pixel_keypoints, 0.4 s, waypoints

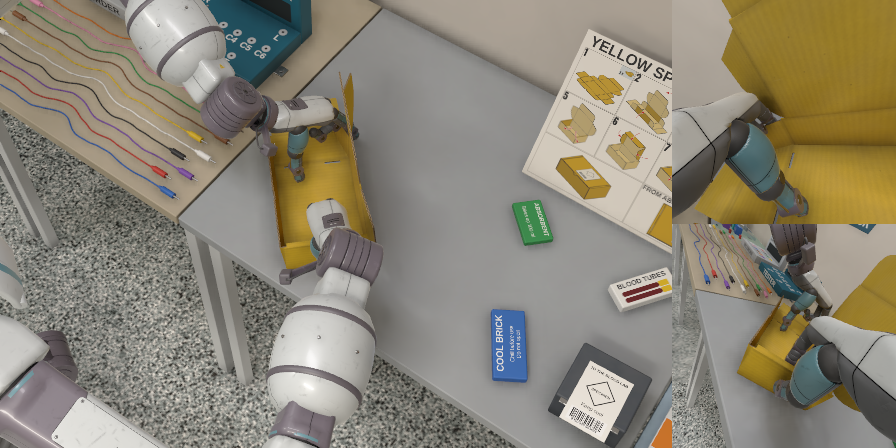R -19 44 1675, -1 41 91, -14 -90 41, 4, tips 23 44 152, 23 80 154, 9 57 76. L -16 -138 1812, 28 55 79, -77 62 -15, 80, tips 22 13 151, 22 -121 155, 9 -54 93. Base. Camera 1483, 0 -54 -84

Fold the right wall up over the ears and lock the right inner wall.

R489491501489541501488526500t500503498i500500500m500500500 L471341510474419511507378508t504496500i500510502m500498502 B500500500
